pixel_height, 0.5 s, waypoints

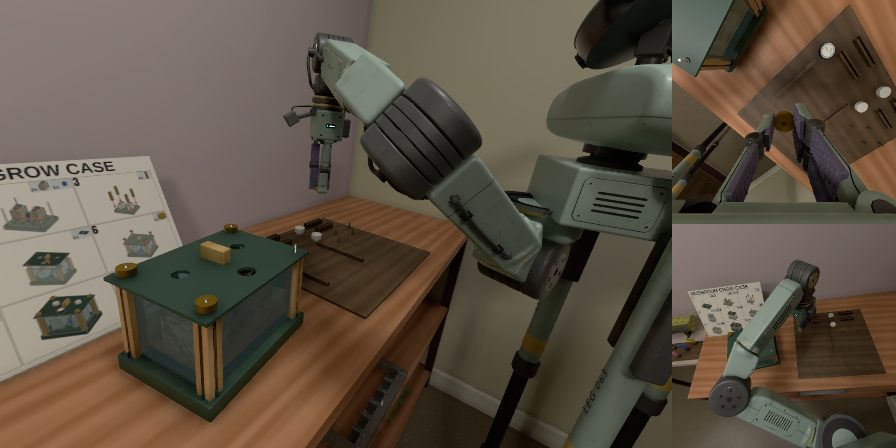R -17 150 663, 0 100 0, -24 0 97, 22. Base. Camera 395, 4 34 94, 99 -11 0

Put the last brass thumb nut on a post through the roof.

R314182258499424500490 B500500500
